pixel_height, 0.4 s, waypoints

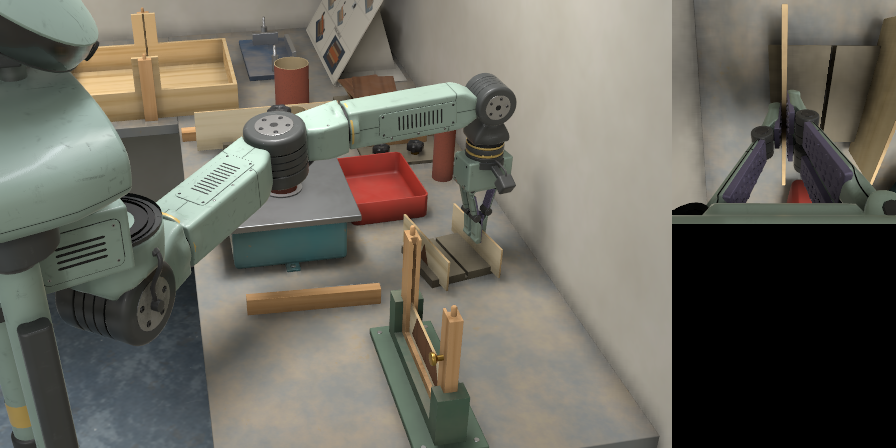R 245 831 1345, 0 100 0, -93 0 -38, 3. Base. Camera 889, 0 52 85, 100 0 0

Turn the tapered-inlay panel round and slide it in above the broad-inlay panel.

R482173175500453499497
